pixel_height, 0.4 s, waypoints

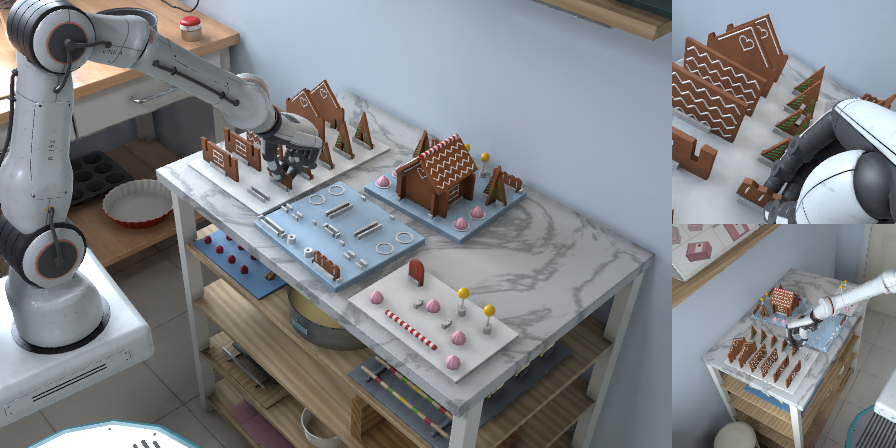R -107 980 1473, -11 99 13, 73 0 68, 2, tips 22 54 176, 33 78 178, 9 78 178, -14 57 87, -30 57 78. Base. Camera 1031, 1 61 79, 100 -1 0

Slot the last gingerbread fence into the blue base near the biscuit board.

R279177070500502501498t501511497i499495498m500494498r500501494l500501496
